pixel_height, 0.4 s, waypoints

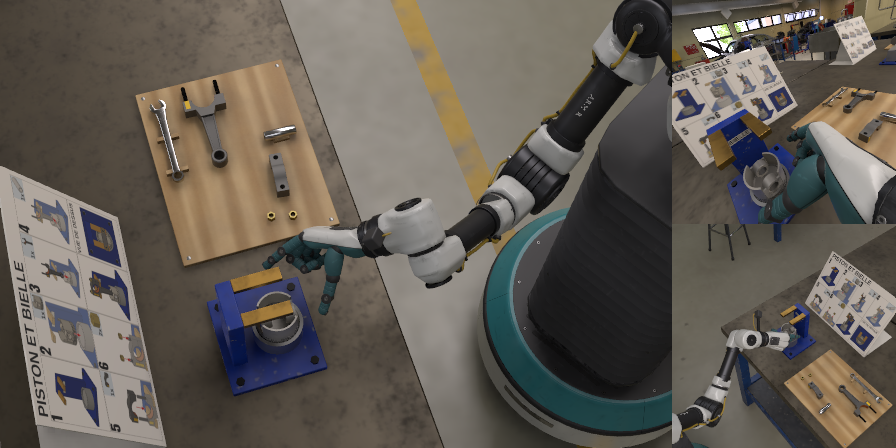R -15 1640 700, -49 65 -58, -77 0 64, 72, tips 15 -12 123, 15 106 124, 6 44 74, -10 40 66, -21 39 60. Base. Camera 1751, 3 90 44, 100 -3 0

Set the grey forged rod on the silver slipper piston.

R284261110520490496485t500509501i500492501m500499500r500500501l501500500 B500500500
